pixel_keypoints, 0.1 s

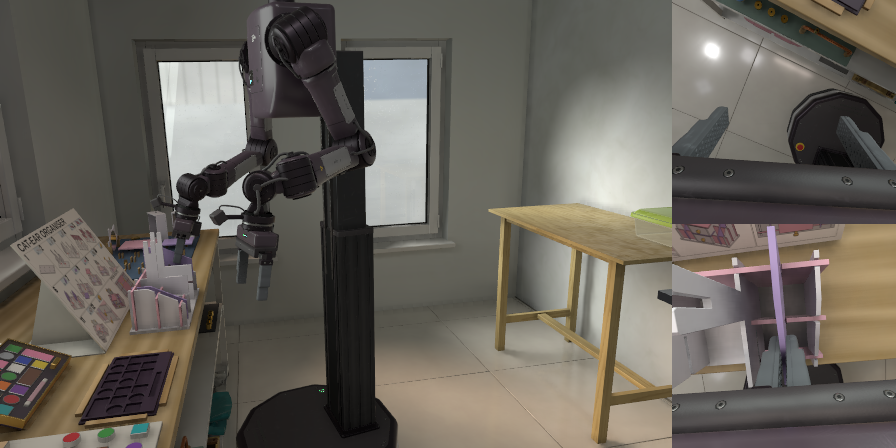R -449 97 1386, -25 95 17, -17 -22 96, 4. L -177 129 1021, -12 98 14, -50 -18 84, 110. Base. Camera 1251, -3 -97 -22

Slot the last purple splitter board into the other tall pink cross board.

R350491501341552504343549498 B500500500
